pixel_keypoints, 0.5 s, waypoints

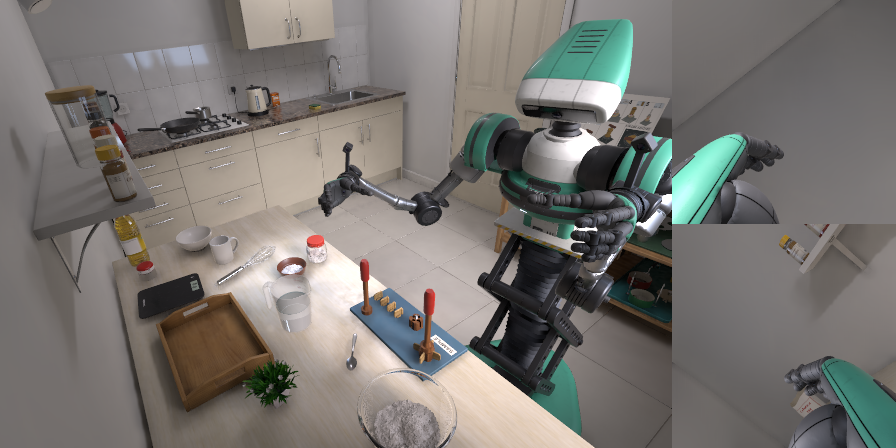R 34 -70 965, 44 35 -83, -90 21 -39, 96, tips 15 -12 123, 21 106 124, 4 105 125, -13 107 122, -28 104 102. L 313 -17 530, -100 -1 -4, -3 -37 93, 96, tips 15 12 123, 21 -106 124, 4 -106 125, -13 -107 122, -28 -104 102. Base. Camera 855, -8 -87 -49

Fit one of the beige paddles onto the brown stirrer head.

R493440500528454495496463505i494500500m502438453r503434446l507435458 L800482500 B500500500
